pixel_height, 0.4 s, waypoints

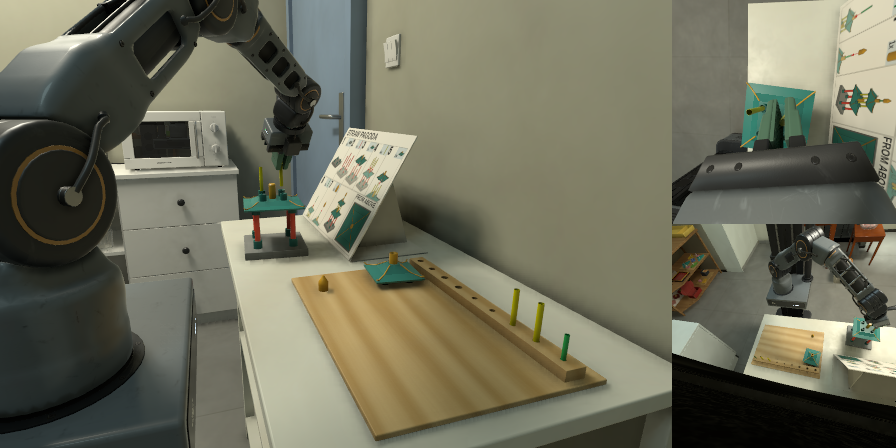R -129 115 967, -28 80 52, 87 -1 48, 7. Base. Camera 320, 0 27 96, 100 0 0

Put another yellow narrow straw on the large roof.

R279162199500500500493 B500500500
